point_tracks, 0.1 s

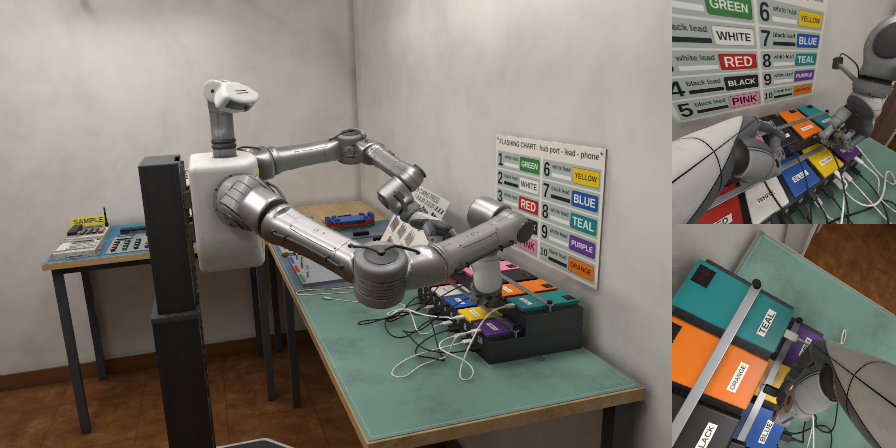R 357 174 1371, -4 48 88, 7 88 -48, 0, tips 19 44 122, 19 58 124, 7 48 72, -11 45 64. L 279 95 1484, 5 93 -36, -100 5 0, 0, tips 27 -86 102, 31 -119 131, 6 -43 70, -10 -41 63. Base. Camera 633, -5 -97 -24
0: (494.0, 274.5, 1.266)
1: (479.3, 290.1, 1.376)
2: (480.8, 297.7, 1.366)
3: (0.019, 0.044, 0.122)
4: (0.019, 0.058, 0.124)
5: (0.007, 0.048, 0.072)
6: (-0.011, 0.045, 0.064)
10: (434.8, 217.1, 1.527)
11: (436.2, 259.0, 1.484)
12: (443.7, 258.6, 1.484)
13: (0.027, -0.086, 0.102)
14: (0.031, -0.119, 0.131)
15: (0.006, -0.043, 0.070)
16: (-0.010, -0.041, 0.063)
base: (0.000, 0.000, 0.000)

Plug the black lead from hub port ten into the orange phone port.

0: (494.8, 275.6, 1.264)
1: (479.4, 289.6, 1.375)
2: (480.9, 297.4, 1.366)
3: (0.019, 0.047, 0.121)
4: (0.020, 0.055, 0.121)
10: (435.0, 217.1, 1.528)
11: (436.5, 259.1, 1.484)
12: (444.0, 258.6, 1.484)
13: (0.027, -0.085, 0.103)
15: (0.006, -0.043, 0.069)
